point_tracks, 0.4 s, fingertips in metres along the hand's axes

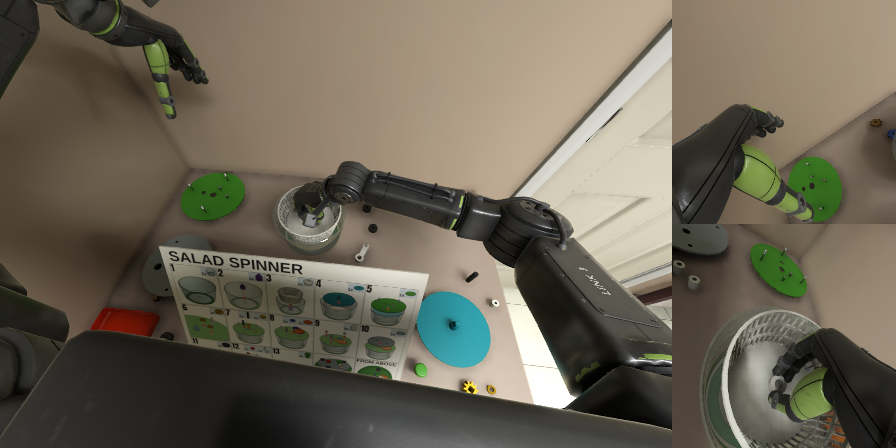R -68 -14 660, -2 55 84, -80 -51 32, 17, tips 15 29 124, 24 61 125, 6 60 125, -11 43 56, -22 42 51. L -276 -242 455, 0 55 83, -15 83 -55, 96, tips 15 12 123, 21 -106 124, 4 -106 125, -13 -107 122, -28 -104 102. Base. Head 9 56. Camera 609, 0 -56 -83
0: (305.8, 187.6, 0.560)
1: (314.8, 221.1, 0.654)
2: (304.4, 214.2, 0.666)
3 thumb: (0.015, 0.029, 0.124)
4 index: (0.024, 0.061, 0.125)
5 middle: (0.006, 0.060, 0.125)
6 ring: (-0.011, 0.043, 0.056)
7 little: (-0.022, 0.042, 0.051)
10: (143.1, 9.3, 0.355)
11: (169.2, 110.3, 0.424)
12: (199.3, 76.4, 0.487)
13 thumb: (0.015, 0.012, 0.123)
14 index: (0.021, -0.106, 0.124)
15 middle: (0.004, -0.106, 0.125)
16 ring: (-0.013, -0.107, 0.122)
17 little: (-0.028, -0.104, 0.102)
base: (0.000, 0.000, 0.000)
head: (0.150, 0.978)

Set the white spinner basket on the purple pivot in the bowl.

0: (306.5, 191.5, 0.571)
1: (313.1, 222.5, 0.667)
2: (307.0, 218.4, 0.674)
3 thumb: (0.016, 0.037, 0.122)
4 index: (0.023, 0.056, 0.124)
5 middle: (0.006, 0.058, 0.124)
7 little: (-0.022, 0.042, 0.052)
10: (143.2, 9.4, 0.355)
11: (169.2, 110.3, 0.424)
12: (199.4, 76.4, 0.487)
